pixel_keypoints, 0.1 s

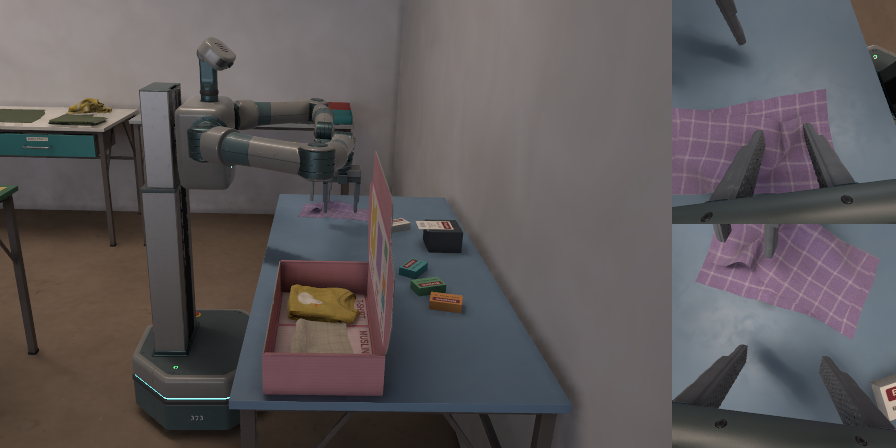R 16 -55 2146, -4 85 53, 100 0 7, 96. L -62 -99 2285, -7 100 0, -99 -7 9, 51. Base. Camera 752, 3 -94 -34

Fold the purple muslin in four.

R505432496487476496519476496 L483420500472465501490467500 B500500500
